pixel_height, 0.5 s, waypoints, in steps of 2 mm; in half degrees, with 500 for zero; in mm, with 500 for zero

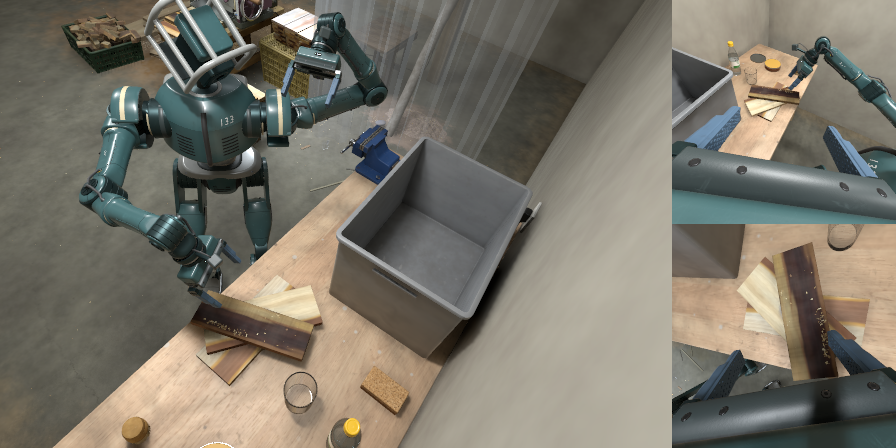R -167 860 475, 48 88 -1, -25 13 -96, 110. L -5 593 874, -25 50 -83, -95 6 32, 110. Camera 1926, 9 78 61, 99 -12 0

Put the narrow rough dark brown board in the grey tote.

R244315482489503509500 L305095666500500500500
